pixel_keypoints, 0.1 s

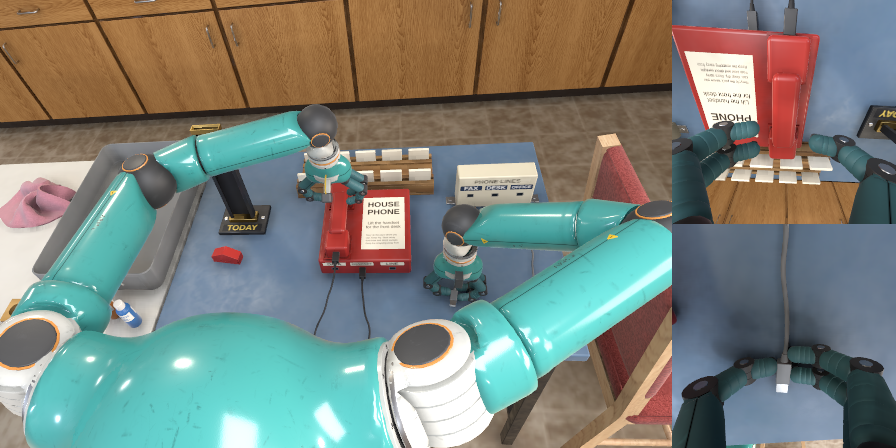R 247 148 988, 13 62 77, 98 2 -18, 10, tips 0 -15 129, 12 12 130, -12 13 130. L 0 -53 1010, 14 49 86, -99 2 15, 47, tips 0 33 129, 12 -31 131, -12 -31 130. Base. Camera 880, -13 -63 -76

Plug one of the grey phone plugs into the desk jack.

R620556501608603501625604500t500498500i500495500m500501500 L490412500483462501516461500t500500500i500499500m500500500
